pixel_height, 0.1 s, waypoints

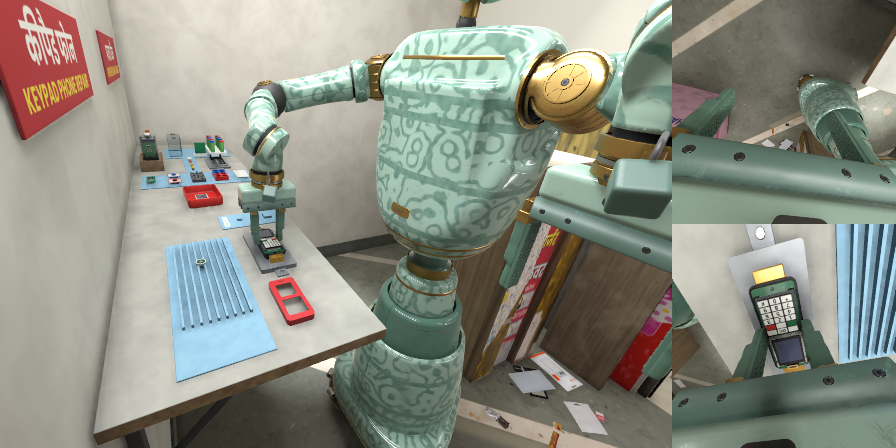R -127 337 618, -1 100 0, -89 0 -46, 41. L 228 176 220, 0 100 0, -51 0 86, 110. Base. Camera 373, 3 43 90, 100 -8 0

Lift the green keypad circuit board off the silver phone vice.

R266231047500499500498 L573310198 B500500500
